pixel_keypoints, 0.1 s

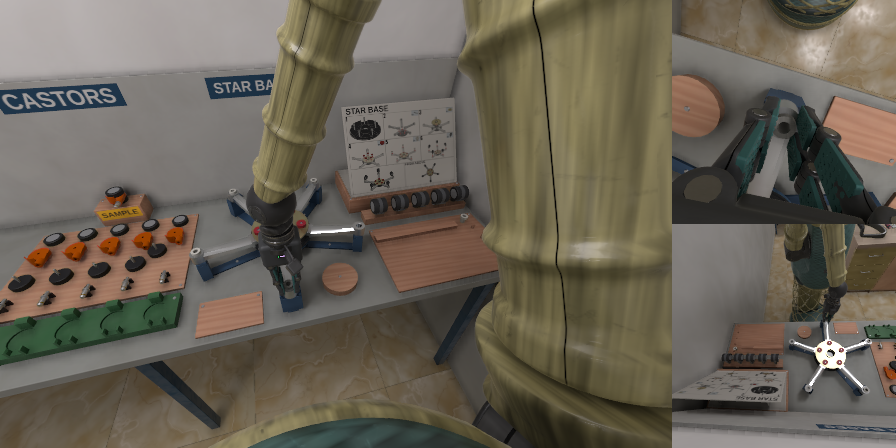R -112 133 633, 0 75 66, -97 16 -18, 20. Base. Head -24 42. Camera 624, 0 -75 -66

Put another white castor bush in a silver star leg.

R443528496462579498440585495 B500500500 E501500
